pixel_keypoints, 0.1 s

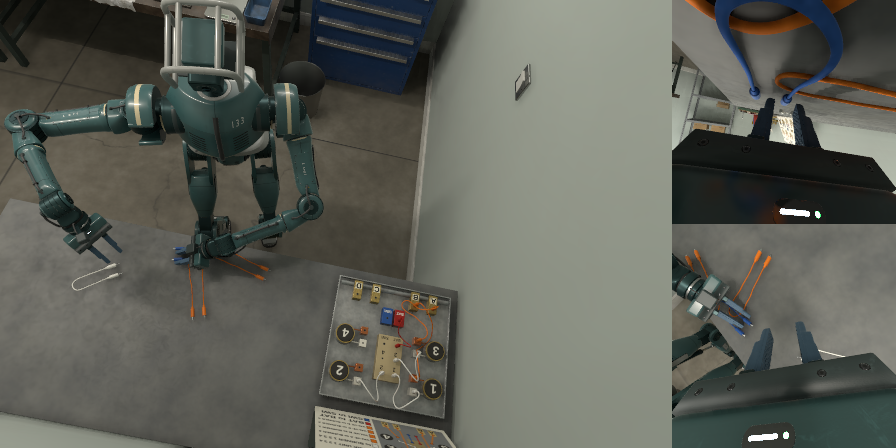R -666 89 1216, 32 66 67, -61 69 -39, 33. L -543 117 1421, -88 24 40, 7 91 -40, 27. Base. Camera 2203, 12 -41 -91

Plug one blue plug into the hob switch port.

R247504500 L370539504343559503344540503 B500500500
